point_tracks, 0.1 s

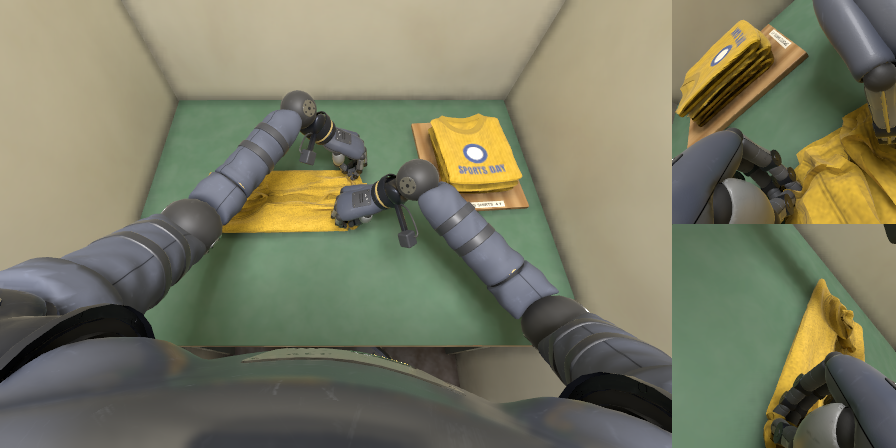R 35 0 707, -2 32 95, -100 0 -2, 0, tips 15 46 121, 18 61 125, 4 58 125, -13 53 121, -28 55 109. L 33 -131 772, 2 45 89, -100 2 1, 0, tips 16 -50 120, 25 -57 126, 4 -55 125, -12 -51 122, -27 -53 109. Base. Head 7 63. Camera 1426, 0 -45 -89
0: (353.8, 203.2, 0.593)
1: (354.1, 222.8, 0.707)
2: (345.6, 222.8, 0.706)
3: (0.015, 0.046, 0.121)
4: (0.018, 0.061, 0.125)
5: (0.004, 0.058, 0.125)
6: (-0.013, 0.053, 0.121)
7: (-0.028, 0.055, 0.109)
10: (348.8, 139.4, 0.665)
11: (343.9, 172.3, 0.772)
12: (351.7, 172.1, 0.772)
13: (0.016, -0.050, 0.120)
14: (0.025, -0.057, 0.126)
15: (0.004, -0.055, 0.125)
16: (-0.012, -0.051, 0.122)
17: (-0.027, -0.053, 0.109)
base: (0.000, 0.000, 0.000)
head: (0.131, 1.103)

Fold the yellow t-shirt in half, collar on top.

0: (352.8, 201.6, 0.590)
1: (353.3, 221.6, 0.704)
2: (344.8, 221.6, 0.703)
3: (0.019, 0.069, 0.108)
4: (0.020, 0.039, 0.116)
5: (0.005, 0.048, 0.121)
7: (-0.027, 0.054, 0.109)
10: (348.1, 137.6, 0.663)
11: (343.2, 170.8, 0.770)
12: (351.0, 170.6, 0.770)
13: (0.020, -0.071, 0.108)
14: (0.019, -0.037, 0.117)
15: (0.005, -0.047, 0.121)
16: (-0.012, -0.050, 0.122)
17: (-0.027, -0.052, 0.109)
